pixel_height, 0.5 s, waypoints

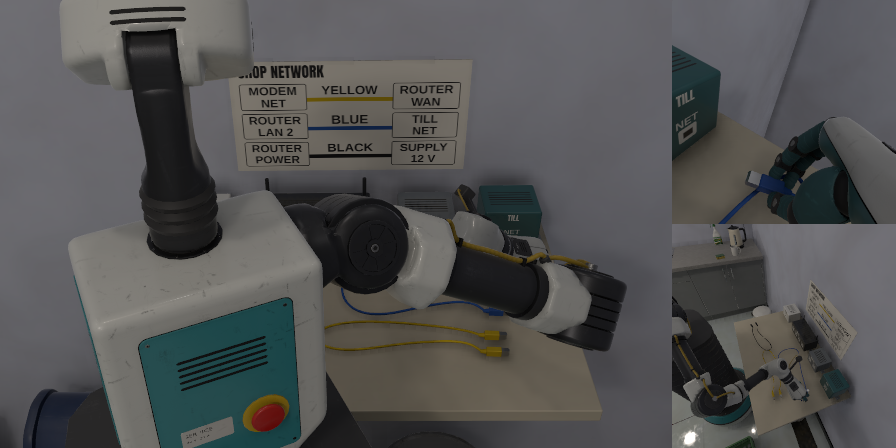R 315 940 1133, 7 93 36, 98 -13 15, 7, tips 14 36 125, 23 59 125, 6 58 124, -10 43 56, -22 42 51. Base. Camera 994, -1 59 81, 100 2 0

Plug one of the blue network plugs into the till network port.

R525273047531530511493t502519493i498491497m500493497r500500500l501499501 B500500500
